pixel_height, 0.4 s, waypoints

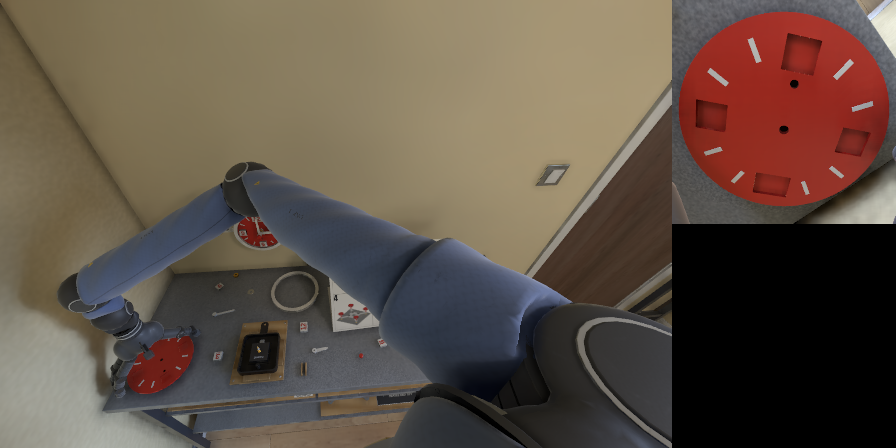R -544 814 323, 1 100 0, -67 0 -74, 152, tips 0 -111 164, 15 110 165, -15 110 165. Base. Camera 843, 0 63 77, 100 0 0

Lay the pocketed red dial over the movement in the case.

R161360021500500501500t500500500i500500500m500500500 B500500500
